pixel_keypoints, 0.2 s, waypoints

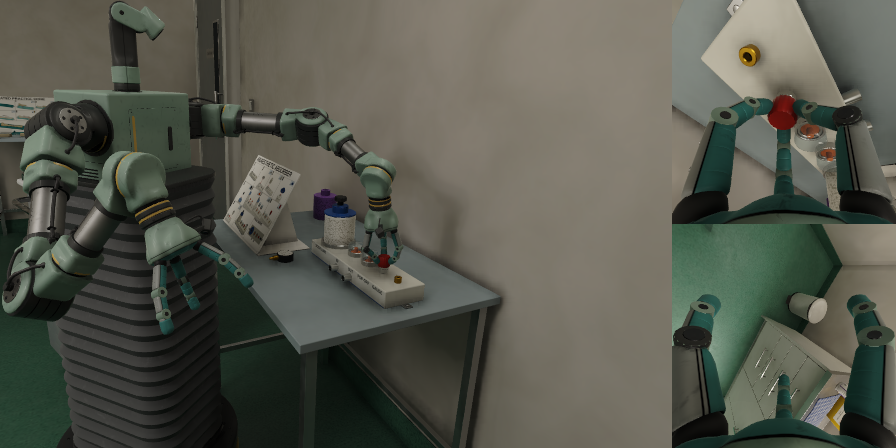R -223 132 764, 46 89 7, 46 -17 -87, 142, tips 0 -82 147, 71 41 147, -71 41 147. L 132 94 1263, 10 92 37, -92 23 -32, 28, tips 0 20 145, 19 -12 147, -20 -12 146. Base. Camera 547, 5 -96 -29

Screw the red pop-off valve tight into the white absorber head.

R333521500t500500500i500500500m500500500 L544490502541549511553550493t500484493i478517485m519513489 B500500500
